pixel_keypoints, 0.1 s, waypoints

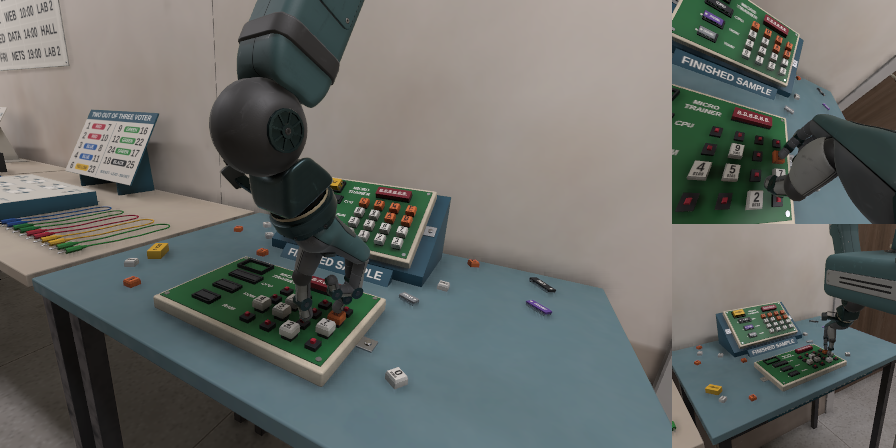R -15 104 411, -20 92 35, 84 -3 55, 17, tips 16 24 124, 16 69 124, 6 43 74. Base. Camera 272, 5 -96 -29

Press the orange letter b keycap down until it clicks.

R507486502474622499497616493t499502500i499502501m500501499 B500500501
